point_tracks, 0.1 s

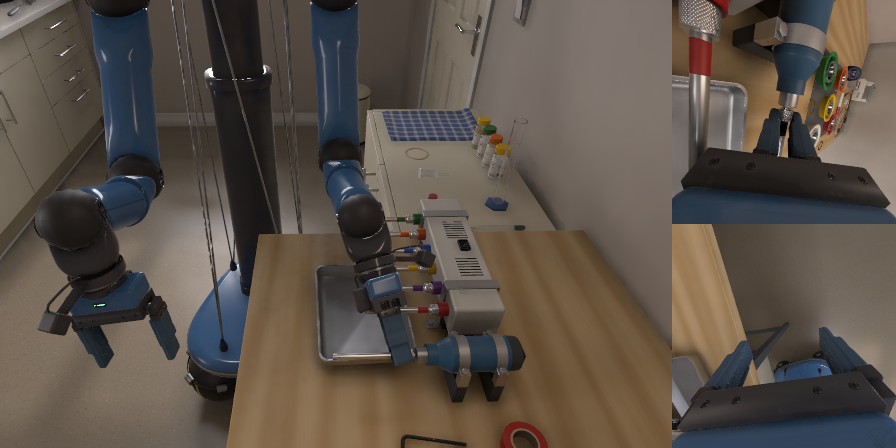R -293 188 662, 16 87 47, -99 14 9, 94. L 100 201 692, 27 95 -15, 4 -16 -99, 17. Camera 1520, 1 -78 -62
0: (103.9, 285.0, 0.606)
1: (173.5, 346.0, 0.657)
2: (100.3, 354.9, 0.667)
10: (377.6, 278.1, 0.709)
11: (401.9, 355.1, 0.673)
12: (397.6, 352.1, 0.710)

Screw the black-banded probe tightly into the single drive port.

0: (103.6, 285.3, 0.606)
1: (173.3, 346.3, 0.657)
2: (100.0, 355.1, 0.667)
10: (378.4, 278.6, 0.697)
11: (400.8, 355.4, 0.682)
12: (398.5, 352.4, 0.702)
